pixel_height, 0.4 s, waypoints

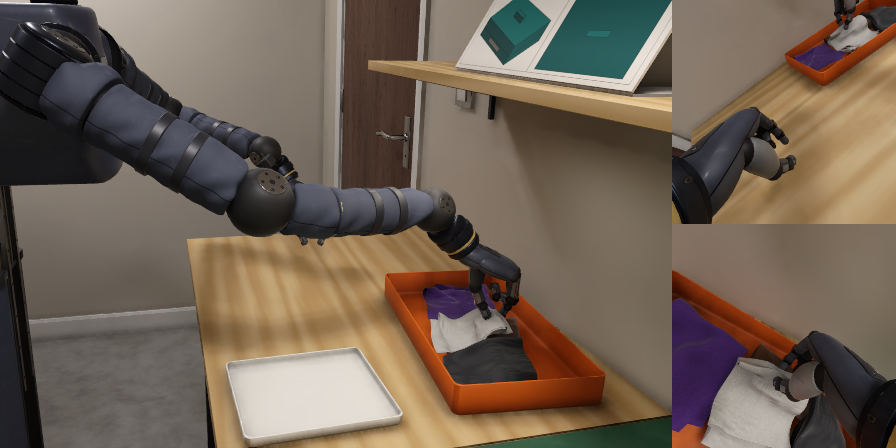R 285 464 1048, 9 100 0, 100 -9 2, 3, tips 15 34 124, 16 60 125, 7 43 70, -9 41 62, -21 39 56. L -43 450 1393, 3 97 -24, -100 4 3, 10, tips 15 -29 124, 16 -65 126, 6 -44 74, -10 -40 66, -22 -39 60. Base. Camera 520, 1 28 96, 100 -2 0

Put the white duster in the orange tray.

R494295085500500495510t500493500i499508501m500500503r499500502l500500502 L311238070500500500501t500500500i500500500m500500499r500500500l500500500 B500500500
